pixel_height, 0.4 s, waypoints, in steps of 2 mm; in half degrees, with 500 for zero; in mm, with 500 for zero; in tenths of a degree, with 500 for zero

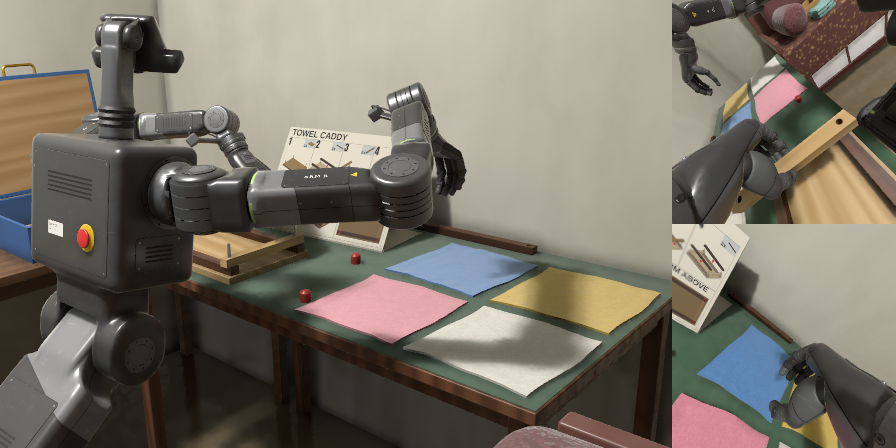R 196 376 1470, 0 100 0, 68 0 73, 39, tips 15 20 124, 21 74 125, 4 74 125, -13 74 122, -28 76 109. L -214 446 1626, 1 100 1, -72 0 70, 18, tips 16 -29 124, 20 -63 125, 4 -62 125, -12 -61 122, -28 -58 110. Base. Camera 1349, -1 29 96, 100 3 0

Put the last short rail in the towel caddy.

R432190487500500500501t500500500i500500500m500500500r500500500l500500500 L209197452500504500486t499473489i500518493m500508496r501504498l500500500
